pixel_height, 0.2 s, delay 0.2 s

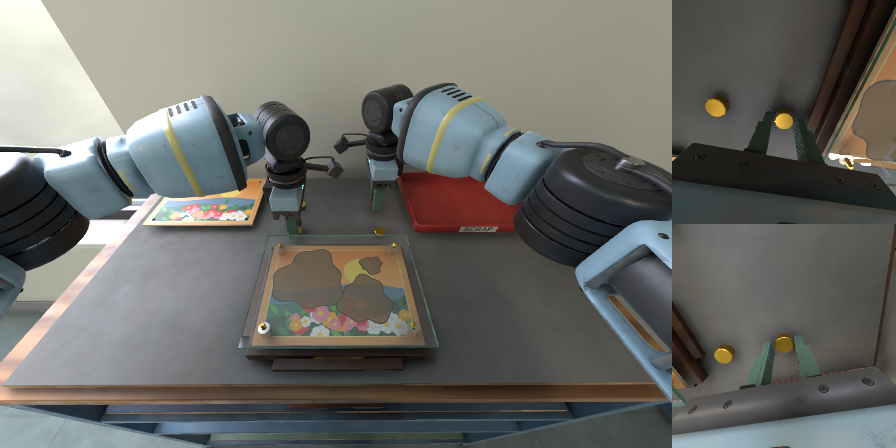R 95 359 451, 2 100 0, -1 0 100, 30. L -87 362 363, -2 100 0, -1 0 -100, 30. Base. Head 0 44. Camera 395, 0 69 72, 100 0 0

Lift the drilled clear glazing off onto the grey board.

R384190090500500503500 L287217079499500498500 B500500500 E499500
